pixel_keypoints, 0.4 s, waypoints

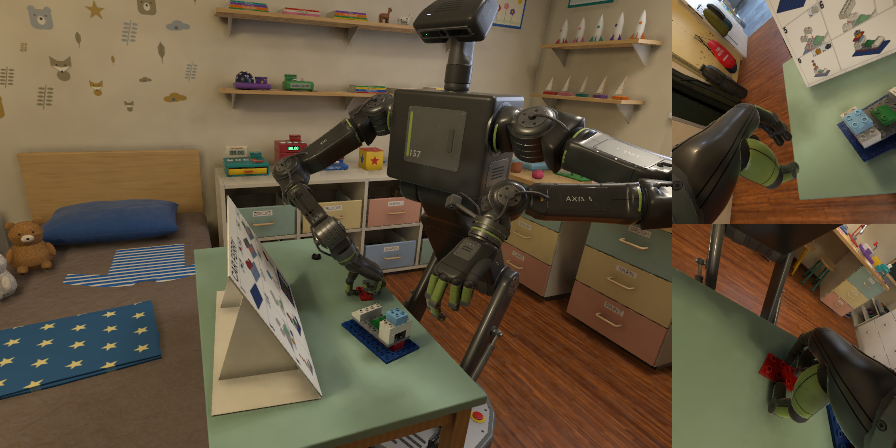R 77 195 1076, -4 93 35, 98 -3 19, 16, tips 18 24 107, 17 66 108, 6 43 70, -10 40 62, -21 39 56. L 205 155 740, -3 93 35, 82 -18 55, 30, tips 15 -24 124, 23 -69 125, 7 -70 126, -10 -40 66, -22 -39 59. Base. Camera 553, 4 -94 -35

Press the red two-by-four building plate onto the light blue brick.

R532535493524597494532596492t500504497i501493497m500500495r500501496l500500497 L618535502619618500600630501t500500500r500500500l500501499 B500500500
